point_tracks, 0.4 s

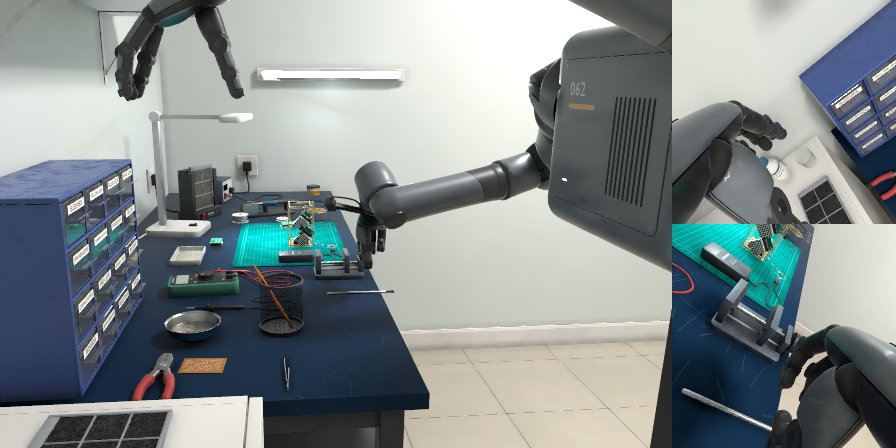R 66 85 1246, 0 97 25, 5 -25 97, 10, tips 17 27 108, 26 65 109, 6 44 75, -13 40 67. L -178 -161 675, -1 97 24, 99 -2 10, 96, tips 17 13 122, 29 -106 123, 6 -107 125, -18 -107 121. Camera 454, 1 -97 -24
0: (366.1, 208.2, 1.215)
1: (365.3, 264.2, 1.231)
2: (365.3, 259.8, 1.260)
3: (0.017, 0.027, 0.108)
4: (0.026, 0.065, 0.109)
5: (0.006, 0.044, 0.075)
6: (-0.013, 0.040, 0.067)
10: (178.0, -23.1, 0.646)
11: (234.0, 86.5, 0.680)
12: (133.4, 86.1, 0.669)
13: (0.017, 0.013, 0.122)
14: (0.029, -0.106, 0.123)
15: (0.006, -0.107, 0.125)
16: (-0.018, -0.107, 0.121)

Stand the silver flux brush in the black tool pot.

0: (367.1, 215.6, 1.223)
1: (365.7, 271.1, 1.239)
2: (366.7, 266.6, 1.268)
3: (0.018, 0.027, 0.108)
10: (178.1, -23.2, 0.646)
11: (234.1, 86.5, 0.680)
12: (133.5, 86.0, 0.669)
